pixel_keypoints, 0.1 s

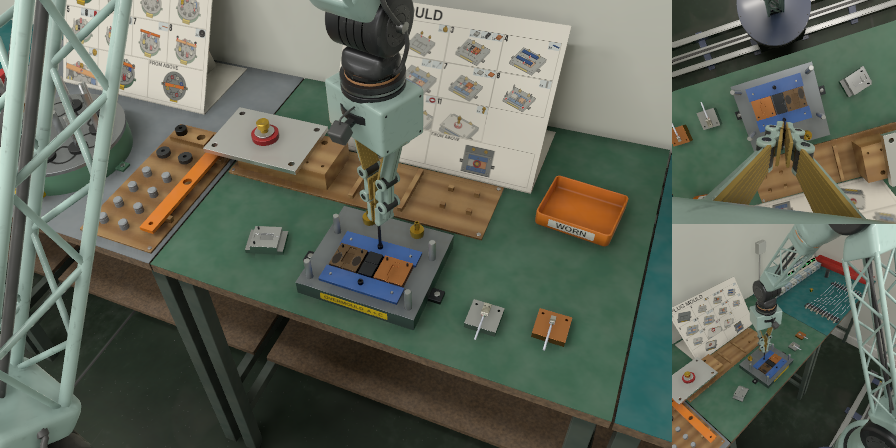R 72 -25 1088, 9 69 71, -64 -51 58, 3. Base. Camera 1672, -9 -69 -72

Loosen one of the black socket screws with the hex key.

R539391501548478504537473498 B500500500
